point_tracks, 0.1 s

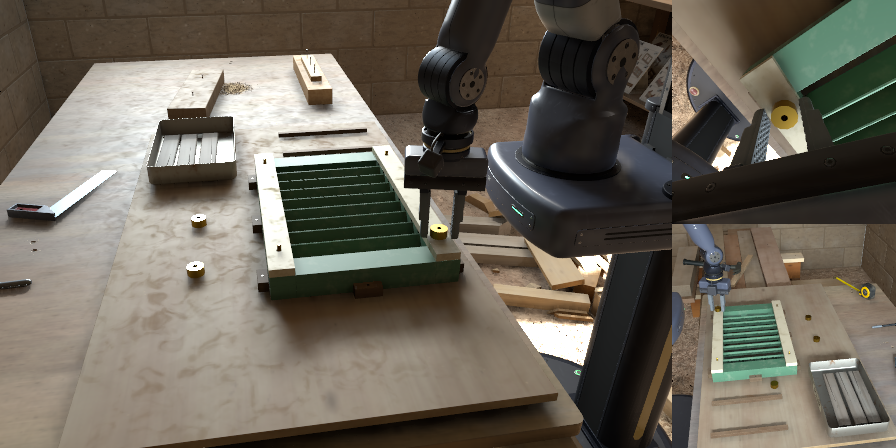R 152 6 872, 1 88 48, -99 -4 10, 33. Base. Camera 520, 0 -88 -48
0: (445.0, 151.2, 0.814)
1: (456.7, 228.1, 0.869)
2: (420.3, 226.5, 0.874)
base: (0.000, 0.000, 0.000)

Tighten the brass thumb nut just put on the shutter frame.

0: (445.3, 151.3, 0.814)
1: (456.8, 228.1, 0.870)
2: (420.4, 226.5, 0.875)
